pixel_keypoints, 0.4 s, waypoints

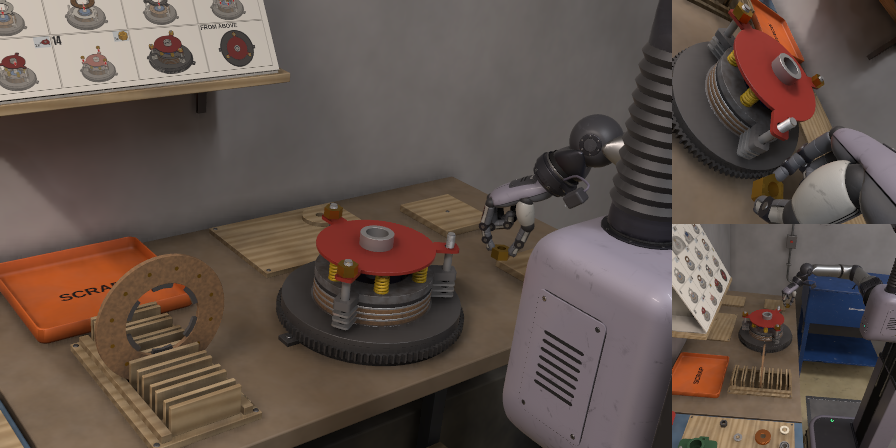R 236 31 1305, -8 91 42, -91 -24 33, 10, tips 13 24 104, 13 55 105, 5 38 53, -9 36 47. Base. Camera 676, 8 -91 -41

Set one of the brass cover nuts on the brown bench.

R671498528665612528652606525t501516495i502485495m500500501r500500501 B500500500
